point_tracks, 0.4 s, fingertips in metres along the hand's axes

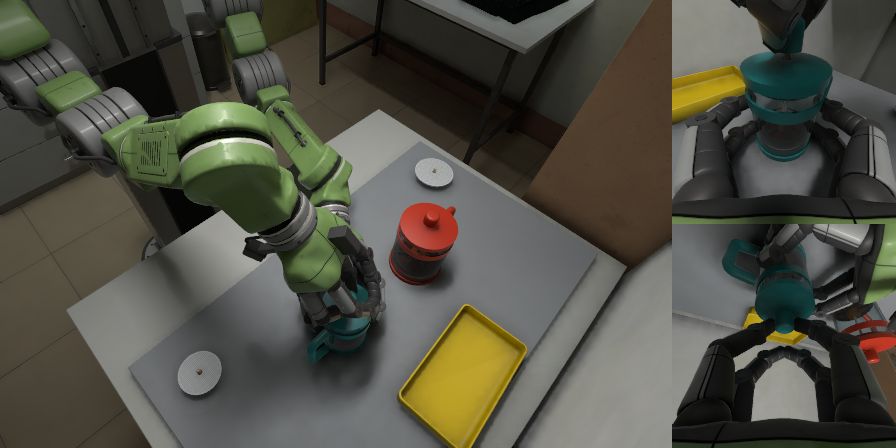R 30 94 491, 49 60 64, 22 -79 58, 15, tips 19 -14 145, 18 16 146, -18 4 145, -18 -4 145. L 13 144 570, 13 92 -36, -99 9 -11, 62, tips 18 39 146, 18 -38 146, -18 -39 146, -18 40 146. Base. Camera 600, 4 -59 -81
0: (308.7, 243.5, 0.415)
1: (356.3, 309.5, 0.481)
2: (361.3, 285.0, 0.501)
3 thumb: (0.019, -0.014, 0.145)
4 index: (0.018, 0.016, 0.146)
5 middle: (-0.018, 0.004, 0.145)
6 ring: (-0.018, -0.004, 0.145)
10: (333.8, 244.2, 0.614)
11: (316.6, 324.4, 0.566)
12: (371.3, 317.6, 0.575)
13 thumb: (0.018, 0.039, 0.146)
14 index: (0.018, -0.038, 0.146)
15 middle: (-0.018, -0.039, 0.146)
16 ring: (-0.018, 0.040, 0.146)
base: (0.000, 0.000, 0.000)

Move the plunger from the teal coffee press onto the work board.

0: (307.3, 222.8, 0.385)
1: (359.5, 290.6, 0.456)
2: (362.5, 275.9, 0.467)
3 thumb: (0.018, 0.017, 0.126)
4 index: (0.018, -0.030, 0.114)
5 middle: (-0.018, -0.036, 0.111)
6 ring: (-0.018, 0.036, 0.111)
10: (333.6, 244.4, 0.615)
11: (321.6, 323.8, 0.568)
12: (365.9, 318.3, 0.576)
13 thumb: (0.018, 0.026, 0.144)
14 index: (0.018, -0.018, 0.143)
15 middle: (-0.018, -0.018, 0.143)
16 ring: (-0.018, 0.017, 0.142)
